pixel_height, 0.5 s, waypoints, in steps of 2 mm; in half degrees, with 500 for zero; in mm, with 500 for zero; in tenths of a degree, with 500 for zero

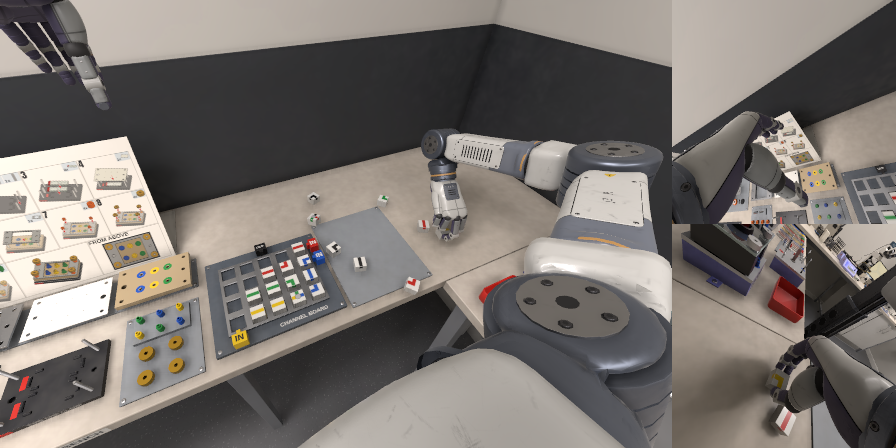R 289 534 501, 0 100 0, 20 0 -98, 24, tips 16 26 124, 24 65 125, 7 66 125, -10 40 61, -21 40 56. L -325 136 394, 0 100 0, 61 0 -79, 96, tips 15 12 123, 21 -106 124, 4 -106 125, -13 -107 122, -28 -104 102. Base. Camera 1430, 0 71 70, 100 0 0

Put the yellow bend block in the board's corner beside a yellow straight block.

R423228470500526500485t501507499i500496499m500496499r500501497l500500497 L095085647 B500500500
